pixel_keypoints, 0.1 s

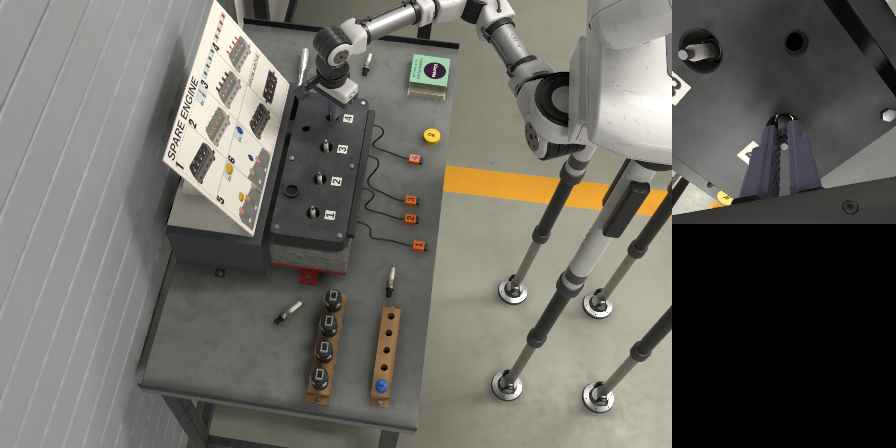R -9 -261 1862, -1 49 87, -77 -56 31, 9. Base. Camera 1681, 0 -48 -87

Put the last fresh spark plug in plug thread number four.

R495282501503340499487324502
